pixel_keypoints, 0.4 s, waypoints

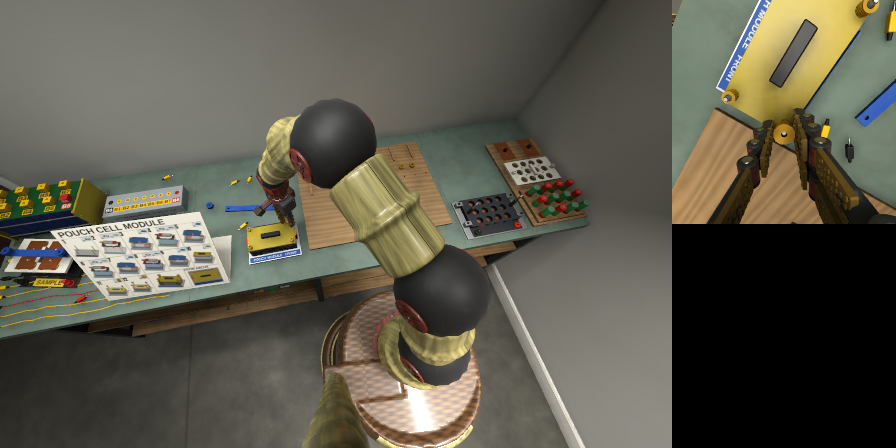R -177 -14 953, -1 45 89, -72 -62 31, 22. Camera 942, 0 -45 -89

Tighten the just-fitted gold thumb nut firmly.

R446468500454495504450491496
